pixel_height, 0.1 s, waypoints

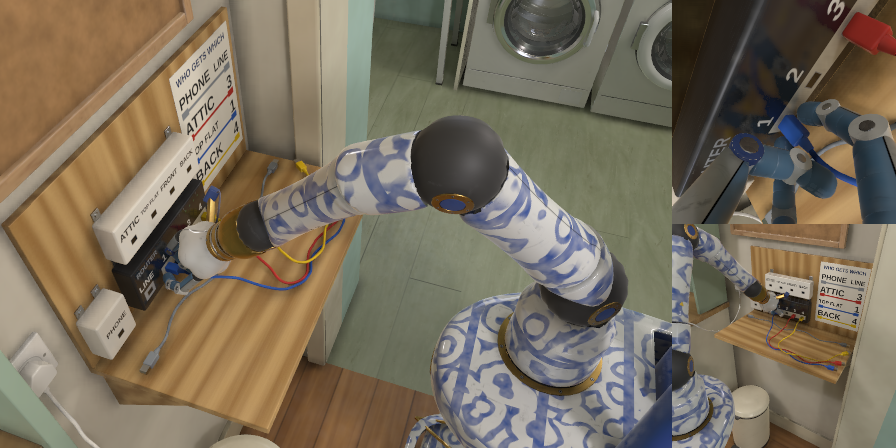R -273 760 617, -70 67 26, 63 74 -21, 31, tips 0 29 102, 18 10 147, -19 11 146. Base. Camera 827, 0 73 68, 100 0 0

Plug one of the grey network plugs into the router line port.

R173259086500500501499t500499499i500500500m500500500
